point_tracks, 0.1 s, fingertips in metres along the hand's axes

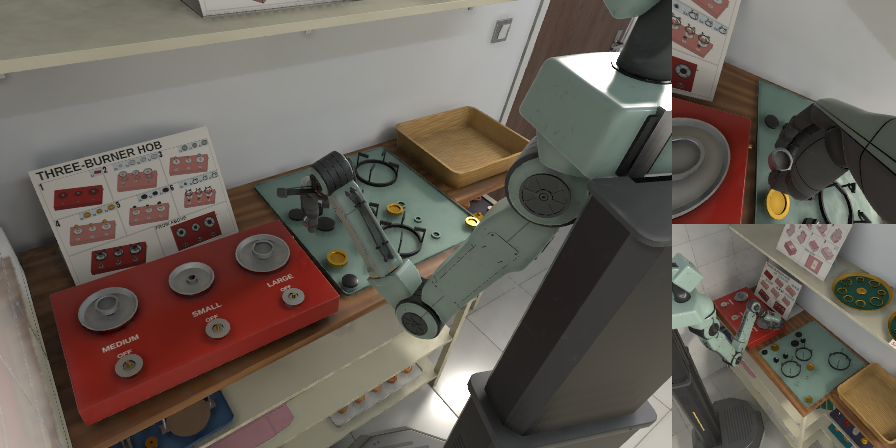R -62 -10 1173, -8 75 66, -12 -66 74, 29, tips 20 32 148, 31 81 150, 8 80 150, -14 52 67. Base. Camera 909, 9 -75 -65
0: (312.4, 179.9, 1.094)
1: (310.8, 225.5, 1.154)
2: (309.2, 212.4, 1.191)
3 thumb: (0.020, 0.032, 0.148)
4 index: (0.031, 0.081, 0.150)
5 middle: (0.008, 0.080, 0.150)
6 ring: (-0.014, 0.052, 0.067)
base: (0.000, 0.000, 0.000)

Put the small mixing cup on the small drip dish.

0: (292.3, 183.7, 1.068)
1: (291.4, 228.3, 1.133)
2: (290.4, 219.0, 1.159)
3 thumb: (0.021, 0.049, 0.144)
4 index: (0.030, 0.073, 0.148)
5 middle: (0.008, 0.071, 0.147)
6 ring: (-0.013, 0.051, 0.067)
